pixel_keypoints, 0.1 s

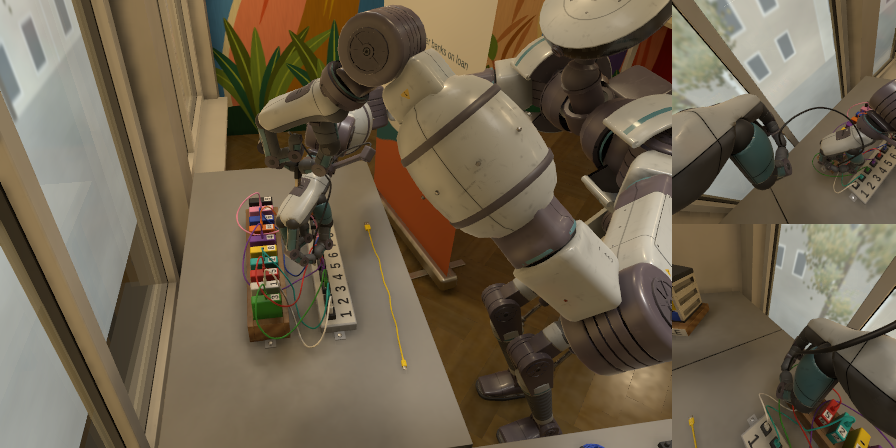R -44 70 992, 18 92 35, -74 36 -57, 0, tips 24 47 134, 28 67 136, 9 55 80. L -59 -77 774, -2 73 69, 98 16 -14, 0, tips 24 -46 133, 27 -68 136, 9 -56 79. Base. Camera 880, 0 -79 -61

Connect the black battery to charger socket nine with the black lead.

R456441543471524539462529541t504525485i505477483m500501499 L440321545452421545436418543t504477487i505522485m500500500
